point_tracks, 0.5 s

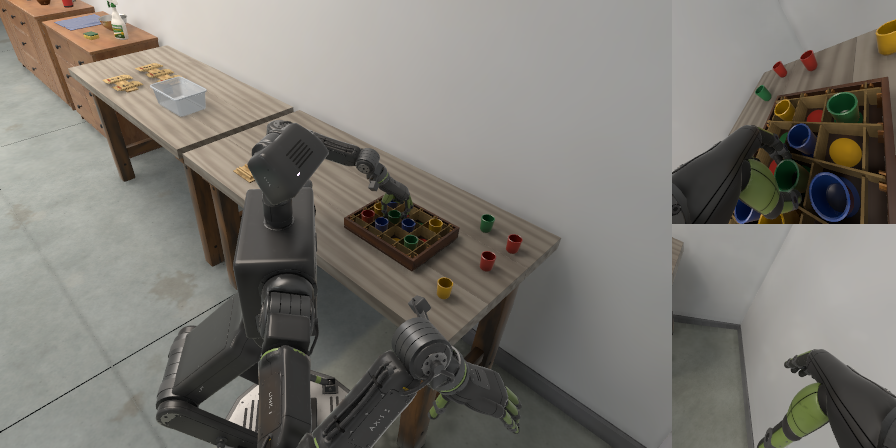R 221 310 771, 0 79 62, 100 -3 3, 96, tips 15 -12 123, 21 106 124, 4 106 125, -13 107 122, -28 104 102. L 202 -33 1579, -1 78 63, -100 -3 3, 40, tips 14 -15 124, 24 -70 125, 7 -71 125, -10 -42 57, -22 -42 52. Base. Camera 1012, 0 -79 -62
0: (482.5, 367.1, 0.697)
1: (433.8, 412.1, 0.769)
2: (503.3, 408.9, 0.773)
3: (0.015, -0.012, 0.123)
4: (0.021, 0.106, 0.124)
5: (0.004, 0.106, 0.125)
6: (-0.013, 0.107, 0.122)
7: (-0.028, 0.104, 0.102)
10: (397.9, 183.6, 1.504)
11: (385.7, 212.9, 1.580)
12: (403.7, 213.5, 1.578)
13: (0.014, -0.015, 0.124)
14: (0.024, -0.070, 0.125)
15: (0.007, -0.071, 0.125)
16: (-0.010, -0.042, 0.057)
17: (-0.022, -0.042, 0.052)
base: (0.000, 0.000, 0.000)

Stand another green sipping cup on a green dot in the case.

0: (482.4, 367.0, 0.697)
1: (433.6, 411.9, 0.769)
2: (503.0, 408.8, 0.773)
10: (397.8, 180.3, 1.496)
11: (378.7, 209.4, 1.573)
12: (410.3, 210.8, 1.568)
13: (0.015, 0.000, 0.125)
14: (0.023, -0.102, 0.124)
15: (0.006, -0.098, 0.125)
16: (-0.010, -0.041, 0.064)
17: (-0.021, -0.040, 0.058)
